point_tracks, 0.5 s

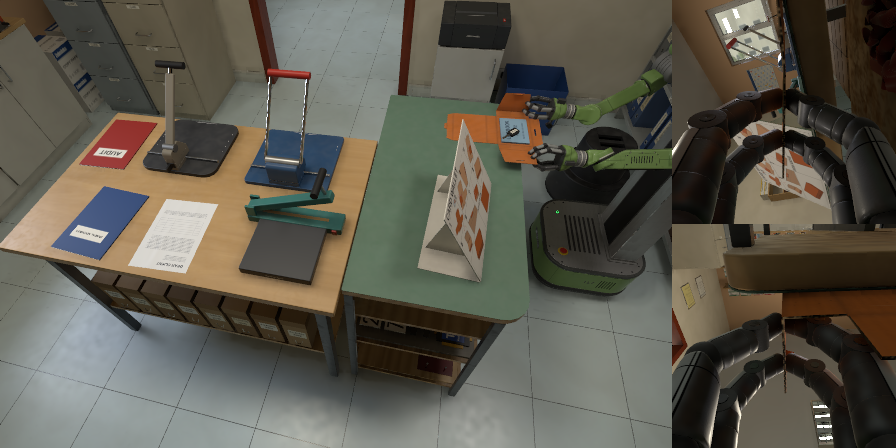R 798 -493 1623, -98 -17 11, -20 79 -58, 0, tips 18 -5 145, 18 6 145, -18 6 146, -18 -5 146. L 741 -253 1462, -99 -6 9, 0 81 59, 0, tips 18 5 146, 18 -6 147, -18 -6 146, -18 6 145. Base. Camera 1075, -6 -60 -79
0: (555.9, 109.0, 1.609)
1: (525.8, 103.6, 1.628)
2: (526.2, 106.5, 1.617)
3: (0.018, -0.005, 0.145)
4: (0.018, 0.006, 0.145)
5: (-0.018, 0.006, 0.146)
6: (-0.018, -0.005, 0.146)
10: (565.2, 157.2, 1.452)
11: (531.1, 158.3, 1.468)
12: (532.6, 153.4, 1.456)
13: (0.018, 0.005, 0.146)
14: (0.018, -0.006, 0.147)
15: (-0.018, -0.006, 0.146)
16: (-0.018, 0.006, 0.145)
base: (0.000, 0.000, 0.000)

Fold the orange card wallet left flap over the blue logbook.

0: (555.9, 109.1, 1.609)
1: (525.7, 103.7, 1.629)
2: (526.1, 106.6, 1.617)
3: (0.018, 0.021, 0.127)
4: (0.018, -0.034, 0.113)
5: (-0.018, -0.035, 0.114)
6: (-0.018, 0.036, 0.114)
10: (566.4, 152.6, 1.444)
11: (532.7, 152.7, 1.455)
12: (533.8, 147.3, 1.449)
13: (0.018, -0.016, 0.134)
14: (0.018, 0.025, 0.126)
15: (-0.018, 0.025, 0.126)
16: (-0.018, -0.022, 0.129)
